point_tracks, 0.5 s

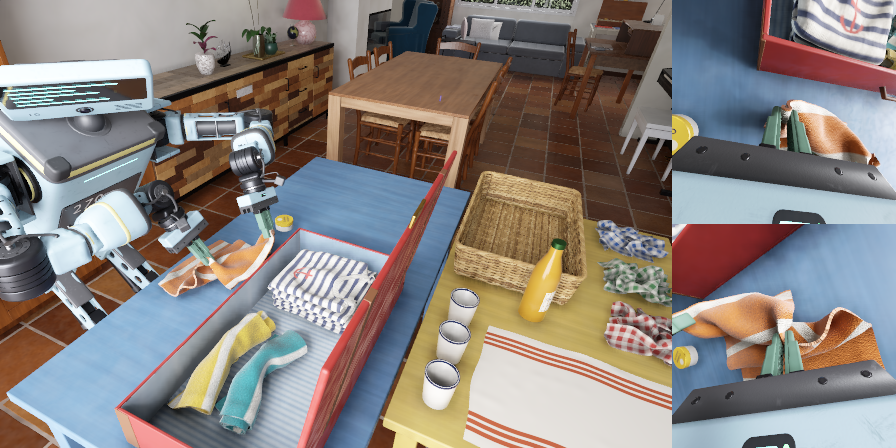R -336 92 1092, 48 76 44, -53 65 -54, 4. L -190 25 1175, 28 95 16, -50 29 -82, 10. Base. Camera 740, 4 -84 -54
0: (176.8, 223.6, 1.038)
1: (209.9, 255.0, 1.098)
2: (203.4, 261.6, 1.085)
10: (254.6, 191.0, 1.156)
11: (264.3, 233.5, 1.163)
12: (271.1, 230.3, 1.187)
base: (0.000, 0.000, 0.000)

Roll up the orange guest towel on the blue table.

0: (176.4, 219.1, 1.066)
1: (203.8, 252.3, 1.129)
2: (197.5, 257.7, 1.117)
10: (250.7, 192.9, 1.178)
11: (258.6, 234.4, 1.198)
12: (264.2, 231.4, 1.219)
